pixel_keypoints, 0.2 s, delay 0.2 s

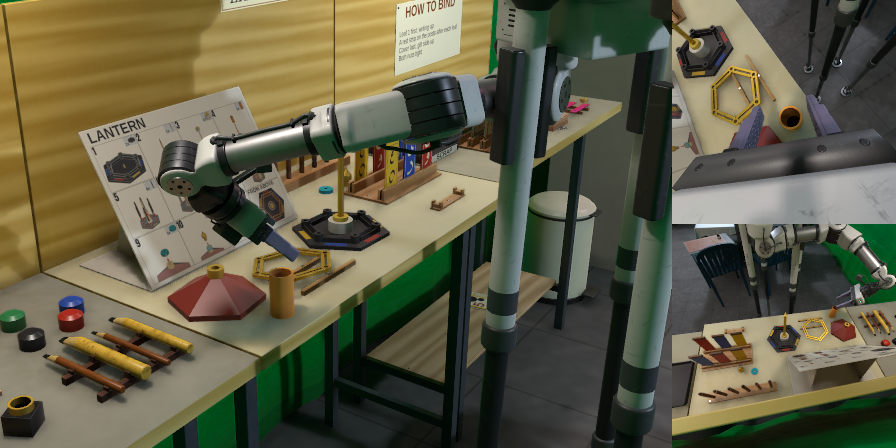R -90 34 1379, 59 51 63, 54 33 -77, 60. Base. Camera 677, 0 -93 -38

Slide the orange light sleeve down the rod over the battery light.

R394479502431524502456550501
